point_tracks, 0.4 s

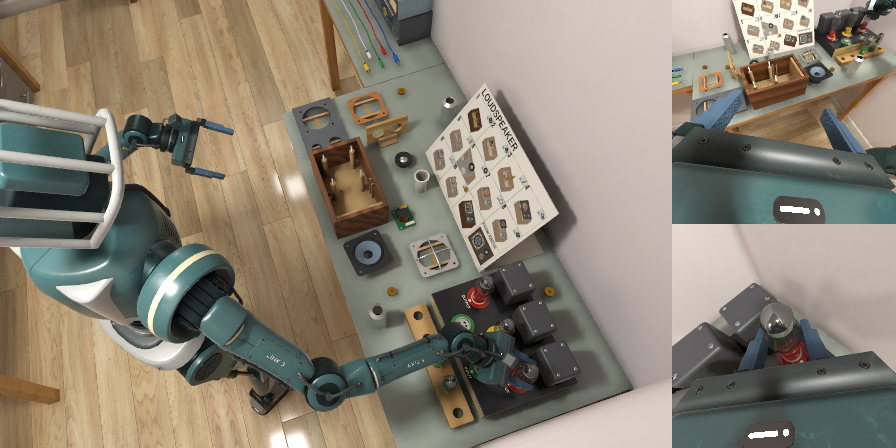R 433 339 1148, 84 45 31, -30 86 -41, 44. L -283 -179 1289, 92 21 34, -14 96 -23, 110. Base. Camera 1351, -9 -44 -89
0: (487.1, 353.8, 1.110)
1: (528.8, 359.4, 1.161)
2: (524.6, 387.3, 1.135)
10: (174.9, 139.9, 1.248)
11: (218.4, 176.7, 1.274)
12: (228.2, 129.0, 1.304)
base: (0.000, 0.000, 0.000)

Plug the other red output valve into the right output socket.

0: (485.3, 355.9, 1.132)
1: (525.4, 365.6, 1.179)
2: (522.5, 384.0, 1.161)
10: (175.4, 139.9, 1.249)
11: (218.8, 176.8, 1.274)
12: (228.6, 129.0, 1.304)
base: (0.000, 0.000, 0.001)
